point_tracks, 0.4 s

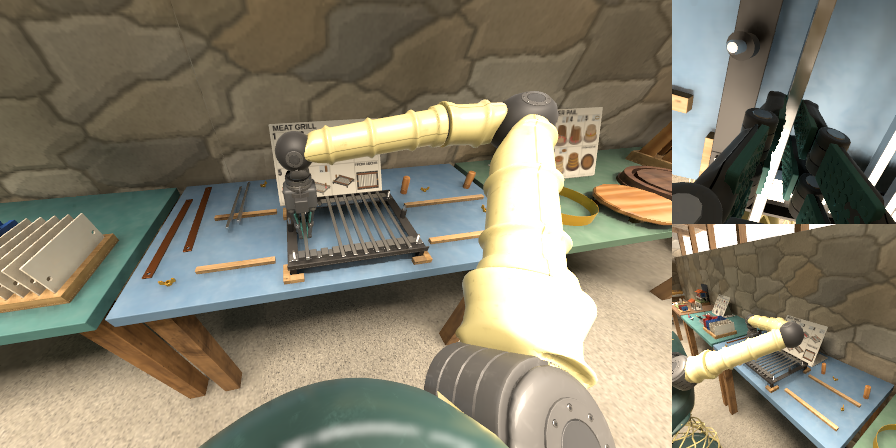R -91 13 651, 0 76 66, 98 -12 14, 10. Base. Head -31 41. Camera 521, 0 -76 -65
0: (299.3, 192.7, 0.572)
1: (298.4, 228.2, 0.649)
2: (308.7, 227.0, 0.653)
base: (0.000, 0.000, 0.000)
head: (-0.543, 0.708)

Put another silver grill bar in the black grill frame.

0: (299.8, 195.2, 0.580)
1: (300.5, 229.7, 0.657)
2: (307.3, 228.8, 0.660)
